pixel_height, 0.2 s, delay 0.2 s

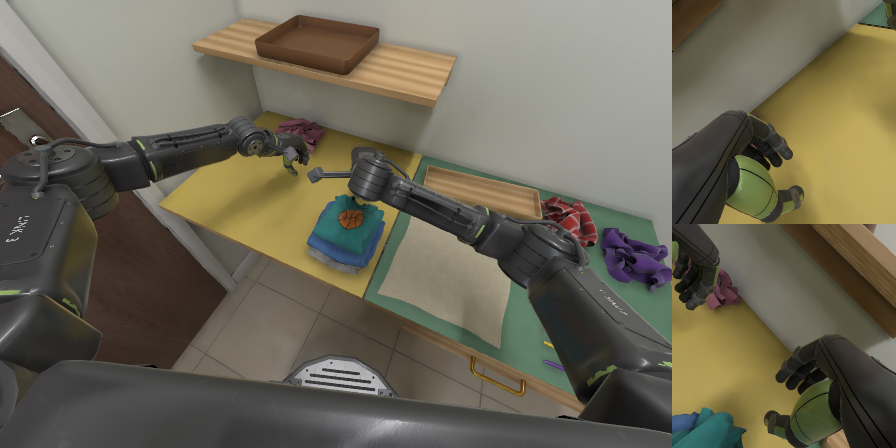R 59 468 484, 4 95 31, 6 -32 95, 32, tips 15 23 124, 21 71 125, 4 71 125, -12 71 122, -28 73 110. L -108 508 571, 10 99 12, -50 16 -85, 30, tips 15 -24 125, 21 -70 125, 4 -69 125, -12 -70 121, -28 -72 109. Base. Head 6 54. Camera 602, 0 81 58, 100 0 0

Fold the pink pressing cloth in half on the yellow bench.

R353173132511494496500t500500500i500500500m500500500r500499500l500500500 L297165073503497502501t500500500i500500500m500500500r500500500l500500500 B500500500 E501500
